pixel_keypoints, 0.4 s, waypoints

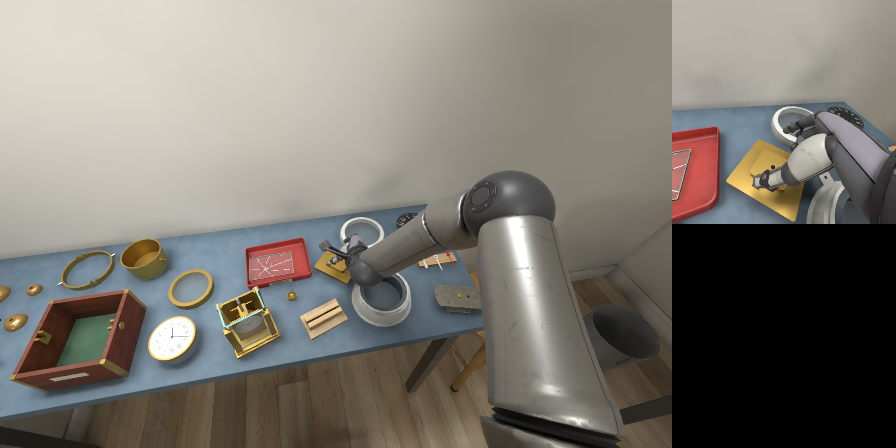R 8 72 771, -53 31 79, 51 -64 58, 47, tips 13 0 105, 13 82 106, 5 36 63, -8 33 55. Base. Camera 692, 0 -67 -74

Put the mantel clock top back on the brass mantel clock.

R529535537498560541506542524t500512499i500486500m500500499r500501499
